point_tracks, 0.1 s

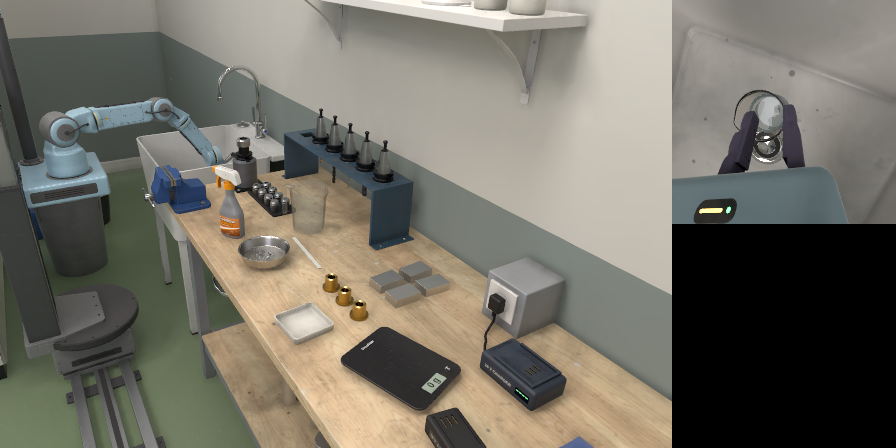R -524 -226 2624, 27 47 84, 88 23 -41, 30. Base. Camera 1693, 2 -89 -46
0: (218.6, 164.1, 2.523)
1: (225.7, 176.7, 2.634)
2: (233.6, 178.6, 2.613)
base: (0.000, 0.000, 0.000)

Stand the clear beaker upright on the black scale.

0: (219.0, 165.8, 2.528)
1: (226.0, 178.3, 2.639)
2: (234.0, 180.2, 2.618)
